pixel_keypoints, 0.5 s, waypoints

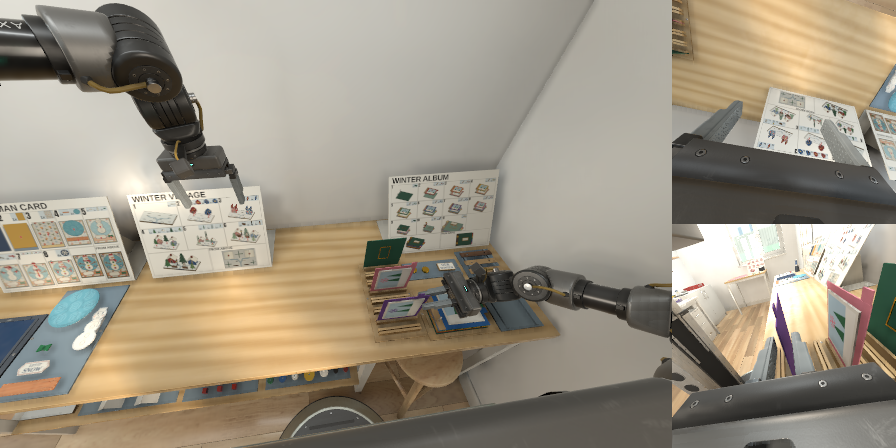R 242 209 613, -98 21 4, -12 -71 69, 22. L -282 -55 518, 0 70 72, -99 9 -9, 110. Base. Camera 713, 0 -70 -72

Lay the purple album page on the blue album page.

R631600499588617512586607488 L354391498 B500500500
